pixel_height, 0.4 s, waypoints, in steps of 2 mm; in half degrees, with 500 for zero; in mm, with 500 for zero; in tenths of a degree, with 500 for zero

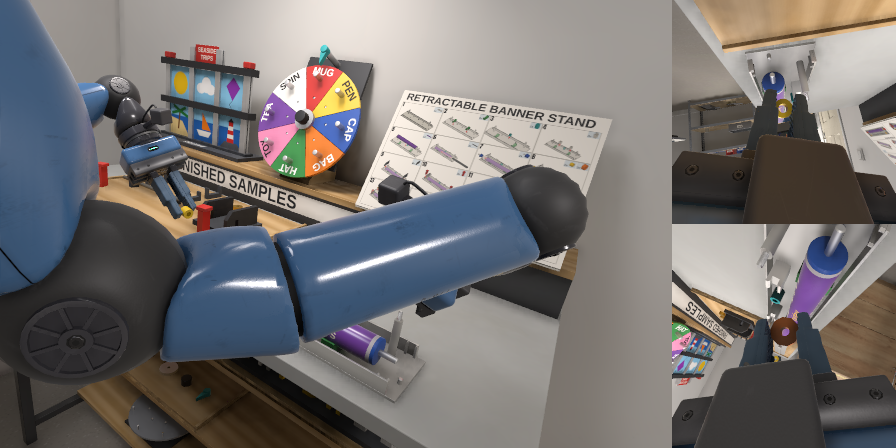R 87 227 439, -40 71 58, -29 51 -81, 26. L -238 232 658, 62 74 -26, 64 -29 71, 16. Base. Camera 1258, 5 32 95, 99 -15 0

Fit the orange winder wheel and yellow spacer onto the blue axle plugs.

R426320513491519521488 L199217512481489490492 B500500500
